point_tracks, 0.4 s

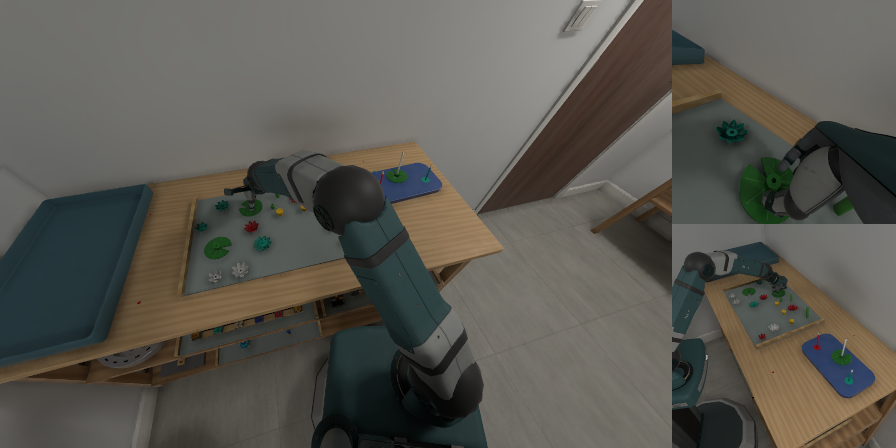R -302 -75 791, -28 66 70, -34 -75 57, 18, tips 15 23 124, 15 69 126, 6 43 74. Camera 615, 0 -61 -80
0: (250.0, 174.3, 0.707)
1: (250.2, 205.7, 0.780)
2: (248.9, 198.2, 0.802)
3: (0.015, 0.023, 0.124)
4: (0.015, 0.069, 0.126)
5: (0.006, 0.043, 0.074)

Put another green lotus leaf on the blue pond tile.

0: (250.0, 175.7, 0.711)
1: (250.2, 206.6, 0.785)
2: (248.9, 199.4, 0.805)
3: (0.015, 0.024, 0.124)
5: (0.006, 0.044, 0.075)
